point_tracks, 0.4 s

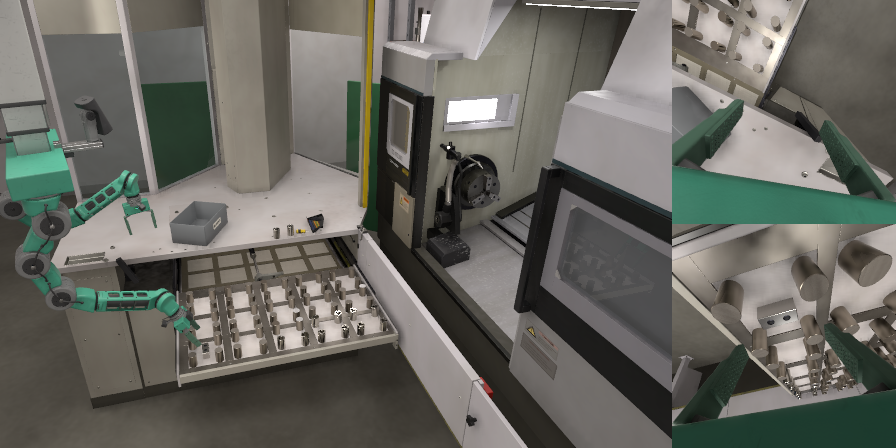R -613 492 2152, 44 72 53, -28 -45 85, 104. L -922 22 2324, 12 91 40, -87 29 -39, 104. Base. Camera 1497, 0 -90 -44
0: (179.8, 317.4, 2.089)
1: (197.0, 343.5, 2.100)
2: (195.8, 325.4, 2.205)
10: (134.8, 204.4, 2.276)
11: (128.4, 231.4, 2.299)
12: (155.1, 223.8, 2.348)
base: (0.000, 0.000, 0.000)

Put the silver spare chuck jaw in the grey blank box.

0: (179.5, 317.8, 2.085)
1: (196.6, 344.1, 2.094)
2: (195.1, 326.7, 2.200)
10: (134.8, 204.4, 2.276)
11: (128.4, 231.5, 2.300)
12: (155.2, 223.9, 2.349)
